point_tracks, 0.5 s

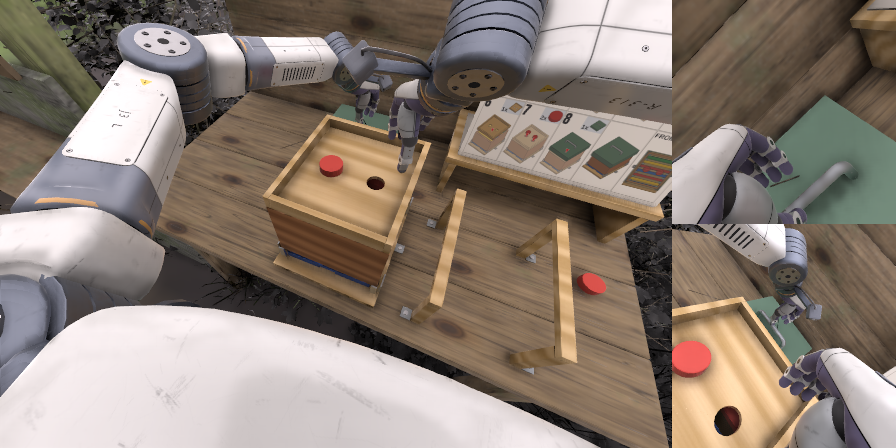R 108 -130 427, -1 55 83, 1 -83 55, 66, tips 15 6 125, 21 87 126, 4 87 125, -12 88 122, -28 90 109. L 84 -309 725, 3 51 86, -57 72 -40, 35, tips 15 -22 124, 21 -72 126, 4 -72 125, -13 -73 122, -28 -75 109. Base. Head 19 57. Camera 571, 0 -55 -84
0: (418.5, 72.2, 0.327)
1: (402.0, 164.5, 0.403)
2: (395.2, 130.7, 0.451)
3: (0.015, 0.006, 0.125)
4: (0.021, 0.087, 0.126)
5: (0.004, 0.087, 0.125)
6: (-0.012, 0.088, 0.122)
7: (-0.028, 0.090, 0.109)
10: (367.7, 73.3, 0.621)
11: (359.1, 121.1, 0.713)
12: (369.1, 110.6, 0.736)
13: (0.015, -0.022, 0.124)
14: (0.021, -0.072, 0.126)
15: (0.004, -0.072, 0.125)
16: (-0.013, -0.073, 0.122)
17: (-0.028, -0.075, 0.109)
base: (0.000, 0.000, 0.000)
head: (0.325, 0.993)

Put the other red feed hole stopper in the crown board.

0: (505.5, 114.9, 0.338)
1: (470.8, 196.6, 0.415)
2: (462.4, 160.3, 0.462)
4: (0.021, 0.088, 0.126)
5: (0.004, 0.088, 0.125)
10: (367.5, 73.3, 0.621)
11: (358.9, 121.1, 0.713)
12: (368.9, 110.6, 0.736)
16: (-0.012, -0.073, 0.122)
